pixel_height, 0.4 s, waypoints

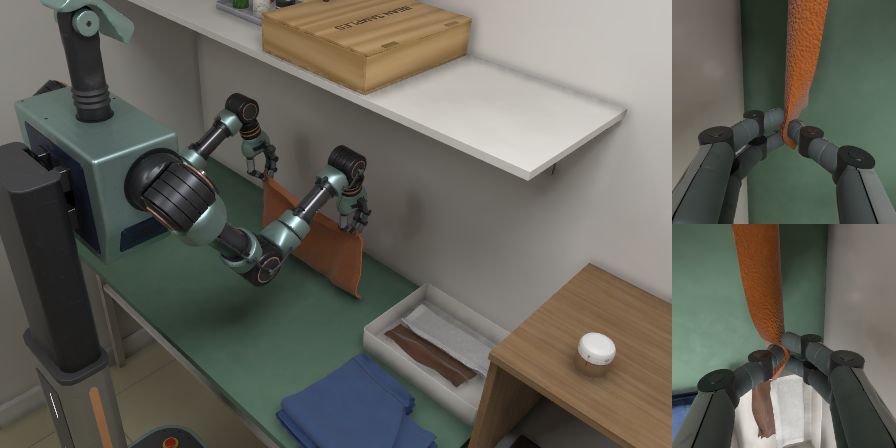R 90 990 1380, 14 96 24, 68 -27 68, 0, tips 0 -7 146, 12 5 148, -12 6 146. L -167 991 1636, 24 96 14, -68 27 -68, 0, tips 0 11 146, 12 -7 146, -12 -5 147. Base. Camera 1243, 2 58 81, 100 -4 0

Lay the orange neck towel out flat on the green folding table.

R322279138493500507500t500521489i500482491m500487494 L237220138493500507500t500478489i500515493m500516492 B500500500
